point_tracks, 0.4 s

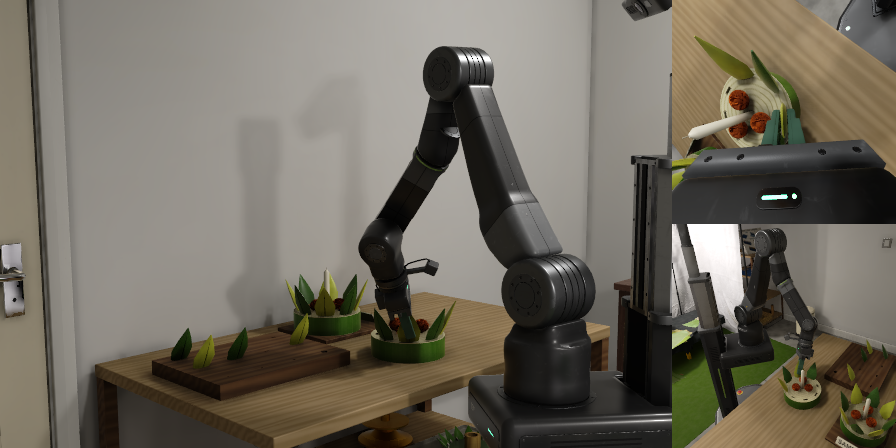R 157 227 1869, 30 84 45, -3 49 -87, 9. Base. Camera 533, -1 -99 -13
0: (393.2, 284.0, 1.814)
1: (408.2, 325.3, 1.882)
2: (408.8, 333.4, 1.856)
base: (0.000, 0.000, 0.000)

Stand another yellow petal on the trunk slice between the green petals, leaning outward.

0: (393.4, 284.2, 1.815)
1: (408.4, 323.9, 1.887)
2: (409.2, 335.3, 1.851)
